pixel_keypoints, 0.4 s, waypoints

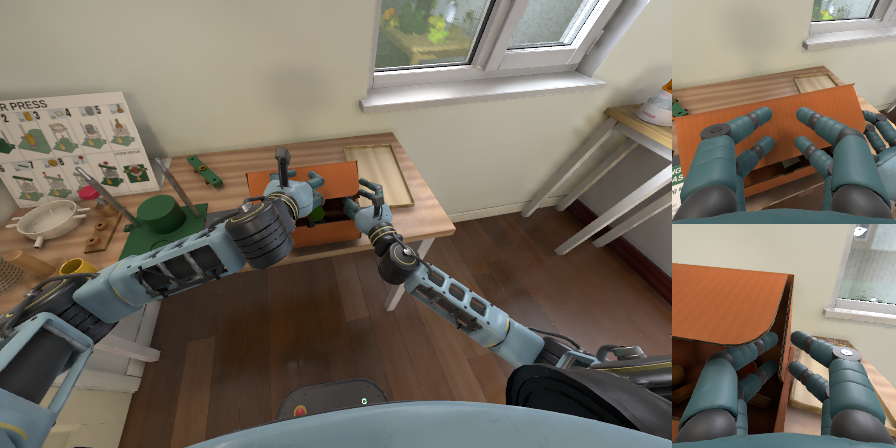R 54 -87 599, -32 -76 57, 94 -32 11, 12, tips 19 -14 129, 19 15 131, -19 13 129, -19 -16 131. L -73 -87 499, 11 -46 88, 99 10 -7, 24, tips 19 20 131, 19 -20 131, -19 -19 131, -19 21 132. Base. Camera 566, 0 -62 -78

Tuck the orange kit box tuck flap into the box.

R567501440525465453540454471t500494502i500507499m500507502r500495499 L448470505473439505456436504i500500500m500497501r500500500 B500500500
